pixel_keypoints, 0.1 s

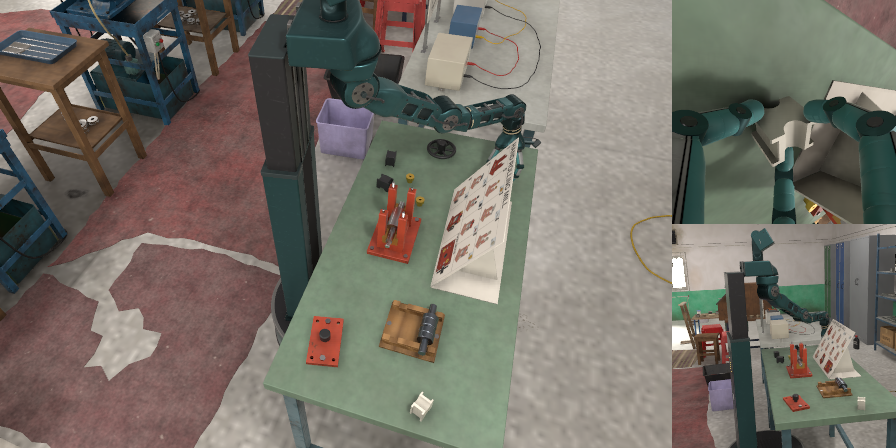R 577 -164 1726, -8 96 27, -48 19 -85, 43, tips 0 -29 152, 25 14 152, -27 16 152. Base. Camera 1233, -2 -66 -75

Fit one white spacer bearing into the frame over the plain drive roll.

R672374499668426496665428503t500503499i496498499m508495497
